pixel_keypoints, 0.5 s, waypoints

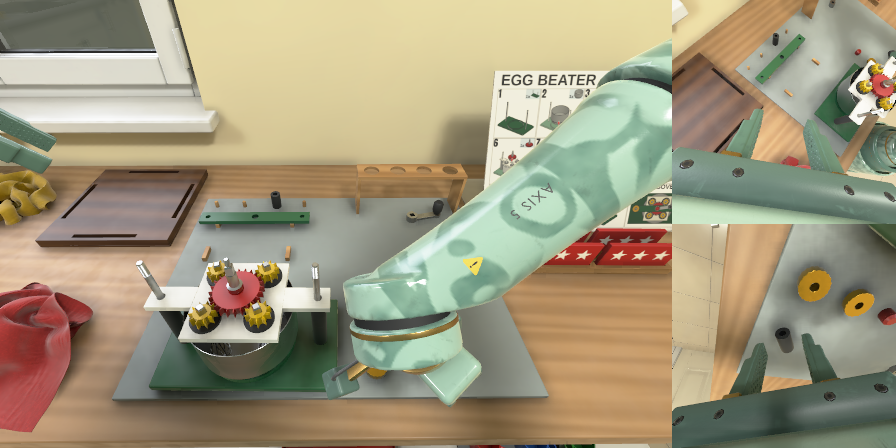R 119 169 397, 34 51 79, -60 -53 60, 43. L -366 -91 386, 53 39 75, 48 59 -65, 50. Base. Head 0 42. Camera 1280, 0 -74 -67

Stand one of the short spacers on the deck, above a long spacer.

R584672578612731563576675557 L097281501 B500500500
